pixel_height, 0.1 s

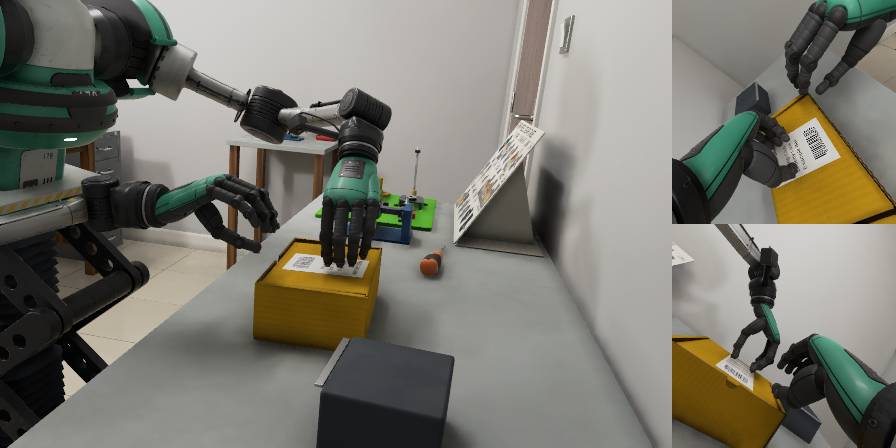R -86 214 726, 82 55 -16, 56 -83 -3, 23, tips 15 28 124, 21 66 125, 4 66 125, -13 66 122, -27 68 110. L 18 244 762, 1 100 0, 16 0 99, 35, tips 15 -23 124, 21 -72 125, 4 -73 125, -12 -74 122, -27 -76 109. Base. Camera 344, 2 26 97, 100 -8 0

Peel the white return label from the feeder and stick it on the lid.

R260236136502501505503t500498500i500501500m500500500r500500500l500502500 L320252096500500500505t500503500i500498500m500499500r500499500l500500500 B500500500
